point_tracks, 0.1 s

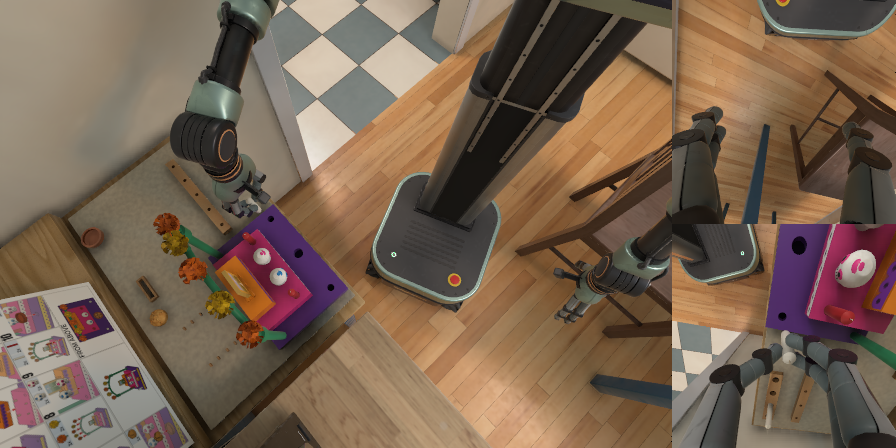R -173 -49 738, 7 30 95, -56 80 -22, 3, tips 0 -9 145, 12 10 147, -12 12 146. L 604 172 920, 19 31 93, 42 -88 21, 126, tips 0 75 145, 12 -74 147, -12 -74 147. Base. Camera 1592, -7 -30 -95
0: (231.1, 173.9, 0.624)
1: (254.4, 194.8, 0.740)
2: (247.4, 203.7, 0.735)
3: (0.000, -0.009, 0.145)
4: (0.012, 0.010, 0.147)
5: (-0.012, 0.012, 0.146)
10: (593.2, 282.7, 0.808)
11: (578.8, 264.3, 0.935)
12: (562.9, 316.9, 0.904)
13: (0.000, 0.075, 0.145)
14: (0.012, -0.074, 0.147)
15: (-0.012, -0.074, 0.147)
base: (0.000, 0.000, 0.000)

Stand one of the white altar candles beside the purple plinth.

0: (249.0, 192.3, 0.605)
1: (268.9, 211.0, 0.722)
2: (264.4, 219.8, 0.717)
3: (0.000, -0.005, 0.144)
4: (0.012, 0.005, 0.145)
5: (-0.012, 0.009, 0.145)
10: (593.3, 282.7, 0.808)
11: (578.9, 264.2, 0.935)
12: (562.9, 316.9, 0.904)
